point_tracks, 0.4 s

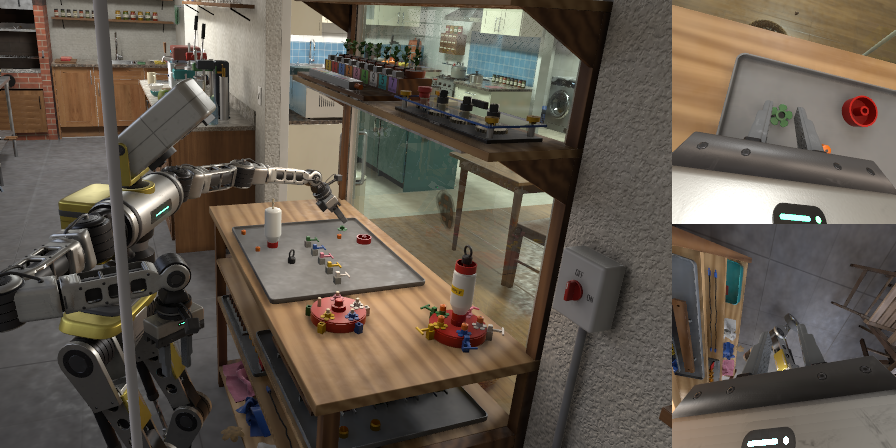R -325 287 1181, -5 94 35, -62 24 -74, 37. L 23 -23 2213, 54 69 48, 34 34 -88, 31. Base. Camera 796, 5 -94 -35
0: (173.1, 312.0, 1.139)
1: (187.1, 358.3, 1.202)
2: (164.0, 370.1, 1.160)
10: (323.9, 194.4, 2.155)
11: (343.4, 219.2, 2.190)
12: (338.7, 214.8, 2.235)
base: (0.000, 0.000, 0.000)

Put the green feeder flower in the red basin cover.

10: (323.9, 200.3, 2.162)
11: (343.3, 225.0, 2.197)
12: (338.7, 220.4, 2.242)
